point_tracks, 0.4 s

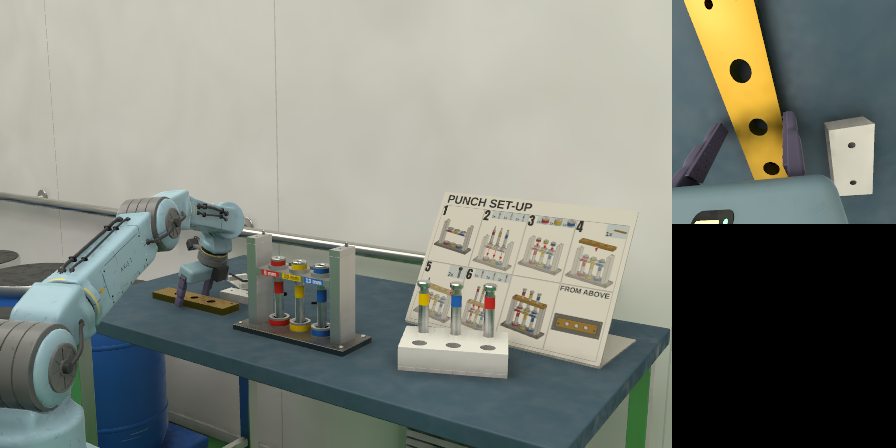R -311 165 1740, -28 89 36, 60 -14 79, 68. Base. Camera 497, 0 -98 -18
0: (213.7, 248.5, 1.697)
1: (188.3, 297.3, 1.706)
2: (216.2, 289.4, 1.775)
base: (0.000, 0.000, 0.000)

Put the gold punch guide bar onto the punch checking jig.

0: (213.6, 248.5, 1.697)
1: (194.7, 295.5, 1.722)
2: (209.9, 291.2, 1.760)
